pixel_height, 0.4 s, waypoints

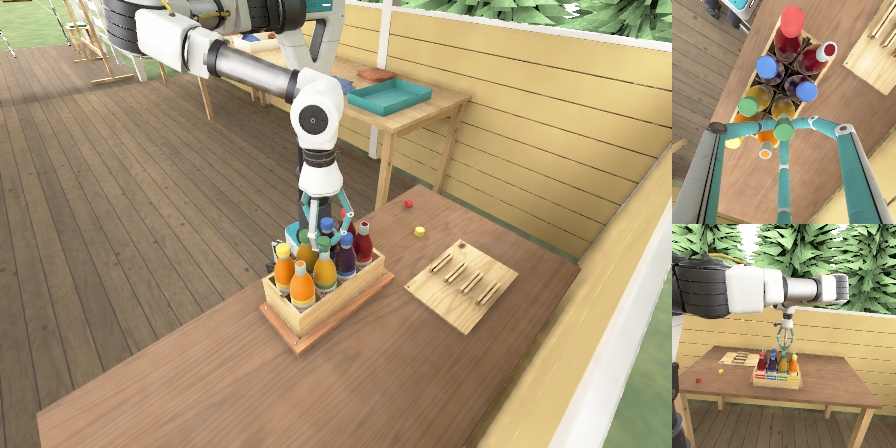R -19 485 497, 3 100 -2, 67 -3 -74, 25, tips 0 -19 198, 16 9 199, -17 10 199. Base. Camera 721, 1 66 76, 100 -2 0

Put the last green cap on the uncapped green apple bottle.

R323242234500500500485t500519494i474485488m525485489 B500499500
